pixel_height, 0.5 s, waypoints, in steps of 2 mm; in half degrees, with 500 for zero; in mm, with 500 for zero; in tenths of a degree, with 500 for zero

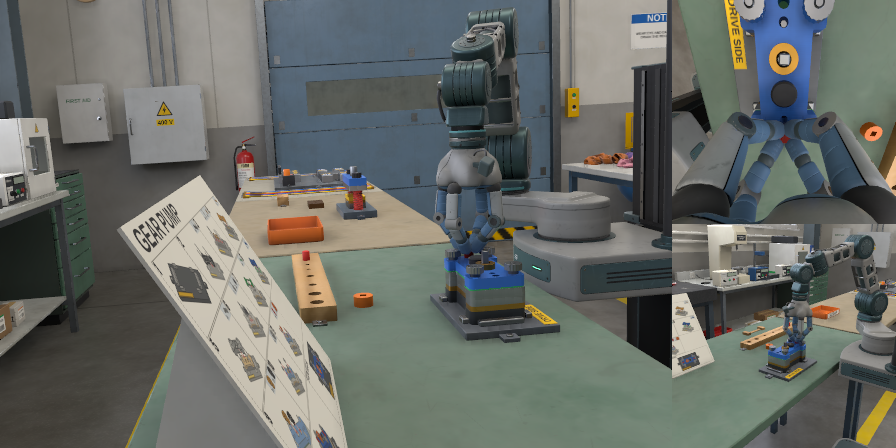R 210 222 1095, -2 100 -1, -77 0 64, 8, tips 0 -11 155, 12 0 156, 0 15 156, -14 0 156. Base. Camera 1177, -1 16 99, 100 6 0

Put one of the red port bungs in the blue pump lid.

R468242478501500499509t500495500i505500500m500505501r495500501 B500500500
